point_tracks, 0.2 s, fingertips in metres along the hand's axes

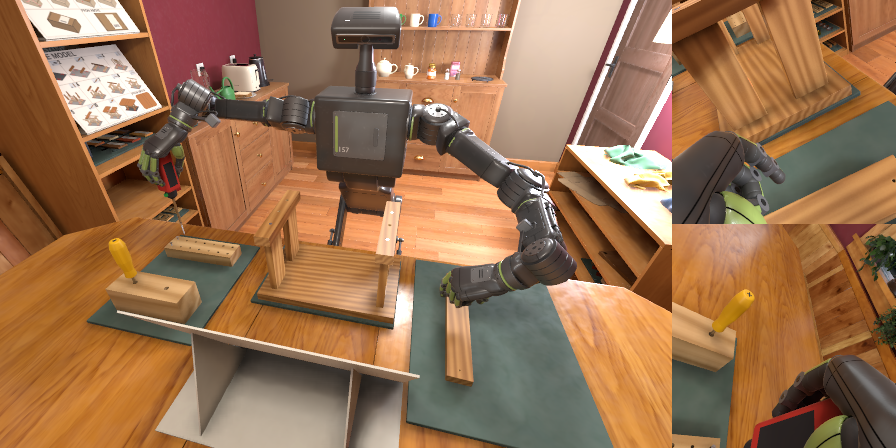R -440 -119 851, -16 81 57, -61 37 -70, 35, tips 3 20 123, 21 68 125, 5 72 126, -13 77 122, -28 78 109. L 289 166 745, 9 65 76, 96 14 -23, 43, tips 15 -7 124, 15 -86 125, 6 -43 74, -10 -40 66, -22 -38 59. Base. Camera 1397, 0 -83 -56
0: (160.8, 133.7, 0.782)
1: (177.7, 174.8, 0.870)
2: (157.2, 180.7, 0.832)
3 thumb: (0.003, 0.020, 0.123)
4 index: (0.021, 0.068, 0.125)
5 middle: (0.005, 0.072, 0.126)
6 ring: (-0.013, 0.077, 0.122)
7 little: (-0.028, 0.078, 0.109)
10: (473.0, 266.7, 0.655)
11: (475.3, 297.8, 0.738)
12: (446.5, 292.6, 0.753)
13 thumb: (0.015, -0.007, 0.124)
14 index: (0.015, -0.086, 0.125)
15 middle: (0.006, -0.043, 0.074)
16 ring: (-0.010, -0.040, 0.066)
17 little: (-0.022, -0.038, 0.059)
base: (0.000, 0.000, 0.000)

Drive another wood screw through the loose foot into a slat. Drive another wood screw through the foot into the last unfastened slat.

0: (160.7, 133.4, 0.782)
1: (175.0, 175.3, 0.864)
2: (160.0, 179.6, 0.836)
3 thumb: (0.008, 0.051, 0.114)
4 index: (0.021, 0.054, 0.120)
5 middle: (0.005, 0.063, 0.122)
6 ring: (-0.013, 0.073, 0.121)
10: (473.6, 267.0, 0.655)
11: (475.8, 298.1, 0.738)
12: (447.0, 292.9, 0.753)
14 index: (0.016, -0.086, 0.125)
15 middle: (0.007, -0.043, 0.073)
17 little: (-0.021, -0.038, 0.059)
